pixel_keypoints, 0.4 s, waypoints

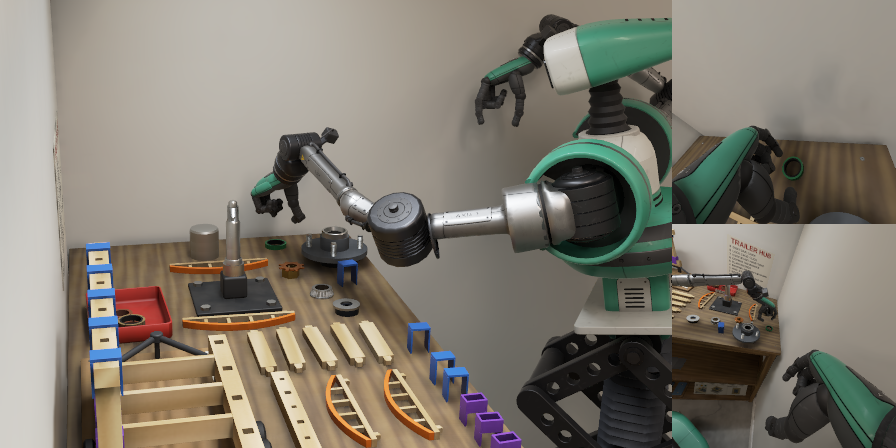R 337 -218 2041, -7 100 6, -99 -7 14, 36, tips 15 11 125, 15 82 126, 7 44 74, -10 40 66, -22 39 59. L -105 -11 2010, 15 85 50, 74 24 -63, 30, tips 15 -16 112, 16 -78 114, 6 -43 73, -10 -40 65, -21 -39 59. Base. Camera 1541, 2 -95 -31

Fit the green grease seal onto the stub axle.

R664256500674344499644341500t500500500i500500500m500500500r500500500l500500499 L423440509448513514427506513t499504499i499497498m500499501r500500500l500500501 B500500499
